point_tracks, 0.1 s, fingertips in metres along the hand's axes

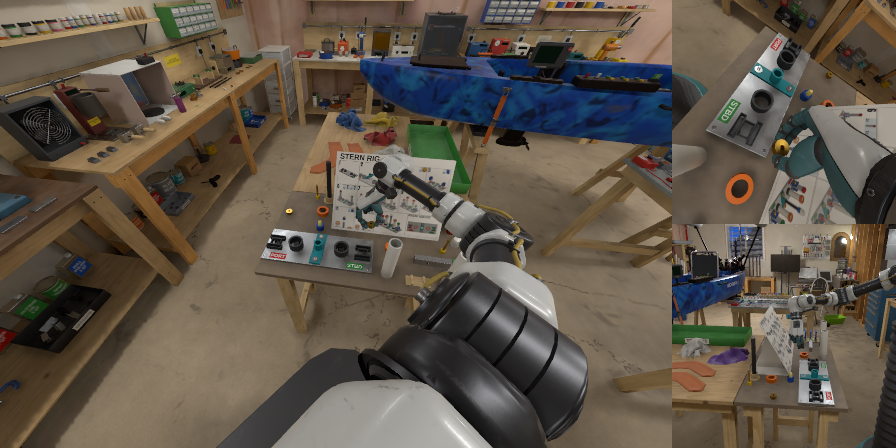R 123 -2 790, 22 78 59, -95 3 31, 19, tips 15 29 124, 24 63 126, 6 63 125, -10 43 56, -22 41 51. Base. Head -41 47. Camera 1546, 0 -68 -73
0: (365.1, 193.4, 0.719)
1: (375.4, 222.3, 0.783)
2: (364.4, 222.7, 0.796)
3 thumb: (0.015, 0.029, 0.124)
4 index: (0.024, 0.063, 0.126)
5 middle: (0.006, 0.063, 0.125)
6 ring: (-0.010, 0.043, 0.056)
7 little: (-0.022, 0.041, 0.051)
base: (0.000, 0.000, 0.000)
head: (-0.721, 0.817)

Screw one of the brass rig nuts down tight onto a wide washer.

0: (364.9, 193.2, 0.719)
1: (373.1, 222.2, 0.786)
2: (366.2, 222.4, 0.794)
3 thumb: (0.017, 0.048, 0.118)
4 index: (0.022, 0.052, 0.122)
5 middle: (0.006, 0.054, 0.122)
7 little: (-0.021, 0.041, 0.051)
base: (0.038, 0.022, 0.002)
head: (-0.717, 0.818)
